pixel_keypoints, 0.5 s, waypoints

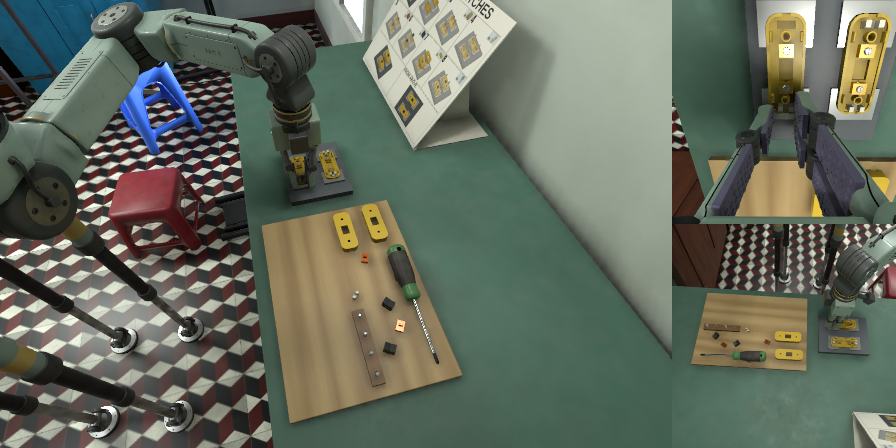R -71 -100 697, 1 59 81, 97 -20 13, 19. Camera 552, -2 -59 -81

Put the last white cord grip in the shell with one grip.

R472374384467455397486445405
